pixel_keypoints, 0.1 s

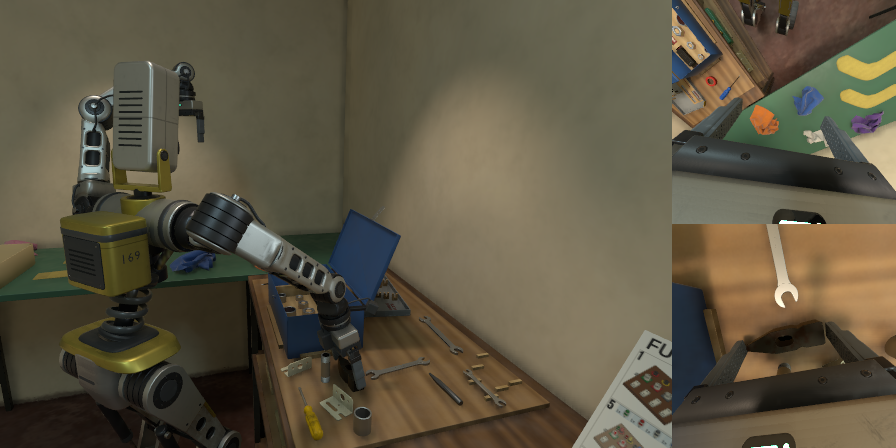R 28 326 878, 22 92 32, 41 21 -89, 110. L -501 -289 1303, -2 98 22, -89 -12 44, 110. Base. Camera 549, 2 -98 -22

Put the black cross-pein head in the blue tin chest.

R500646500502696481520728521 L349316500 B500500500
